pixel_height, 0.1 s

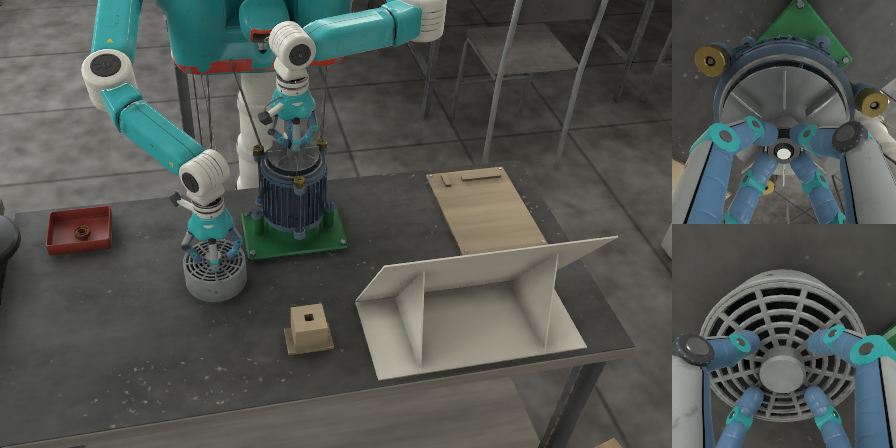R -209 1047 1009, 0 100 0, 98 0 19, 50, tips 0 -32 123, 31 0 123, 0 31 123, -32 0 123. L -55 866 1155, 0 100 0, -98 0 -21, 18, tips 0 15 122, 15 0 122, 0 -16 122, -16 0 122. Base. Camera 1118, 2 69 73, 100 -4 0

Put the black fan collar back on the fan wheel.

R213254071500500500495t500504500i496500500m500496500r504500500 L292141252500500500485t500488494i483500491m500518490r517500491
